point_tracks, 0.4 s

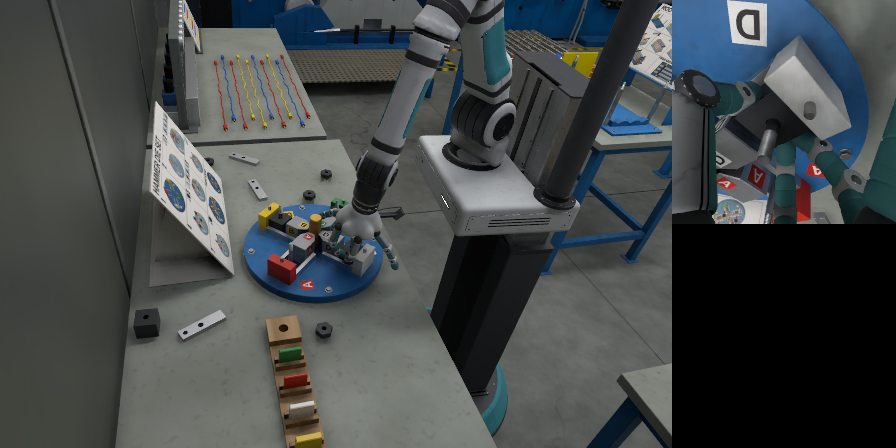R 30 66 1156, -22 71 67, -58 46 -67, 31, tips 0 -41 146, 110 -36 130, 7 12 146, -8 13 145, -112 -36 129. Base. Camera 835, 8 -78 -62
0: (359.8, 214.8, 1.075)
1: (353.2, 245.3, 1.173)
2: (341.3, 255.9, 1.139)
3: (0.000, -0.041, 0.146)
4: (0.110, -0.036, 0.130)
5: (0.007, 0.012, 0.146)
6: (-0.008, 0.013, 0.145)
7: (-0.112, -0.036, 0.129)
base: (0.000, 0.000, 0.000)

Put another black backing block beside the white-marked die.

0: (359.5, 217.2, 1.078)
1: (351.2, 248.9, 1.171)
2: (342.9, 256.4, 1.147)
3: (0.000, -0.012, 0.133)
4: (0.111, -0.036, 0.130)
5: (0.002, -0.013, 0.130)
6: (-0.005, -0.006, 0.134)
7: (-0.112, -0.036, 0.130)
